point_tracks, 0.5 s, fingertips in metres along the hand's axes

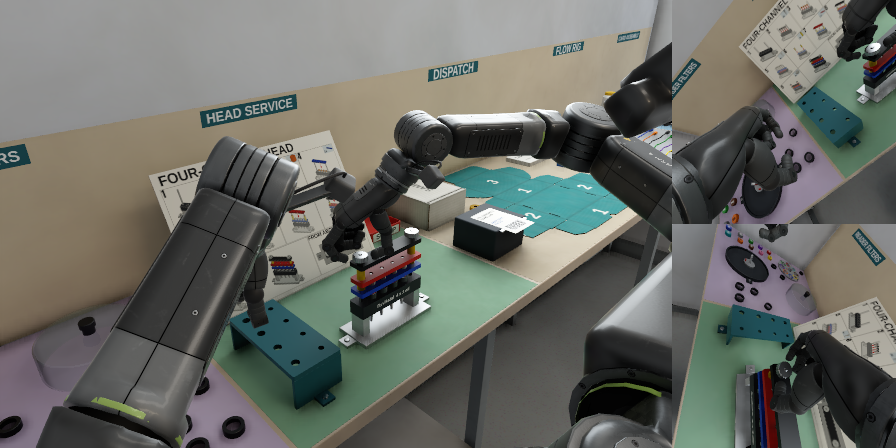R 39 62 791, 4 90 43, -99 10 -12, 22, tips 16 21 106, 17 72 108, 6 44 74, -10 41 66, -22 40 59. L -107 105 576, 4 90 43, 51 35 -78, 16, tips 17 -25 106, 17 -69 107, 6 -43 74, -10 -41 66, -22 -39 60. Base. Camera 1390, -4 -90 -43
0: (357.2, 192.8, 0.740)
1: (371.1, 259.5, 0.793)
2: (346.0, 262.3, 0.788)
3 thumb: (0.016, 0.021, 0.106)
4 index: (0.017, 0.072, 0.108)
5 middle: (0.006, 0.044, 0.074)
6 ring: (-0.010, 0.041, 0.066)
7 little: (-0.022, 0.040, 0.059)
10: (232.7, 220.1, 0.525)
11: (251.4, 318.6, 0.562)
12: (240.2, 303.7, 0.591)
13 thumb: (0.017, -0.025, 0.106)
14 index: (0.017, -0.069, 0.107)
15 middle: (0.006, -0.043, 0.074)
16 ring: (-0.010, -0.041, 0.066)
17 little: (-0.022, -0.039, 0.060)
base: (0.000, 0.000, 0.000)

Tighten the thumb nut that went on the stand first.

0: (377.0, 163.6, 0.748)
1: (388.5, 230.1, 0.807)
2: (366.0, 235.6, 0.792)
4 index: (0.017, 0.073, 0.108)
5 middle: (0.006, 0.044, 0.073)
7 little: (-0.021, 0.040, 0.059)
10: (232.3, 220.3, 0.525)
11: (251.1, 318.8, 0.562)
12: (240.0, 303.9, 0.590)
